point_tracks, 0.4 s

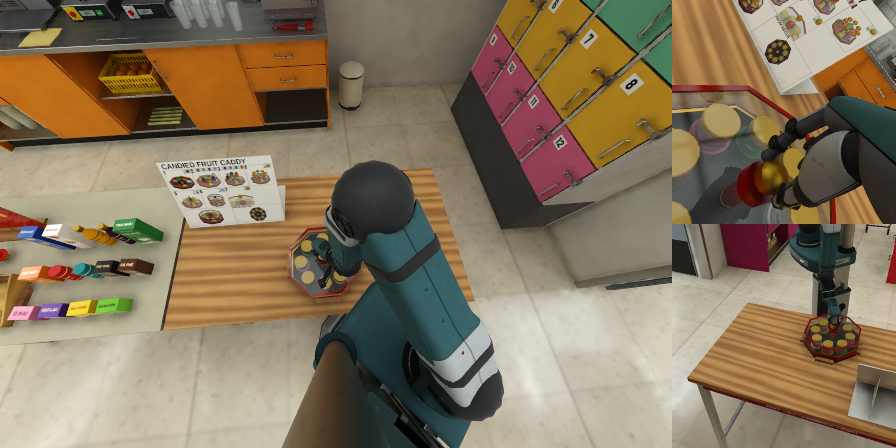R -50 115 826, 0 41 91, -61 -72 32, 6, tips 0 31 125, 30 59 126, 7 44 70. Base. Head 40 66. Camera 927, 0 -41 -91
0: (319.3, 243.7, 0.717)
1: (323.4, 257.0, 0.822)
2: (319.3, 251.6, 0.831)
3: (0.000, 0.031, 0.125)
4: (0.030, 0.059, 0.126)
5: (0.007, 0.044, 0.070)
base: (0.000, 0.000, 0.000)
head: (0.699, 1.150)

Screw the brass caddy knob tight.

0: (319.4, 243.6, 0.717)
1: (323.1, 256.3, 0.823)
2: (319.9, 252.2, 0.830)
3: (0.016, 0.040, 0.122)
4: (0.020, 0.050, 0.122)
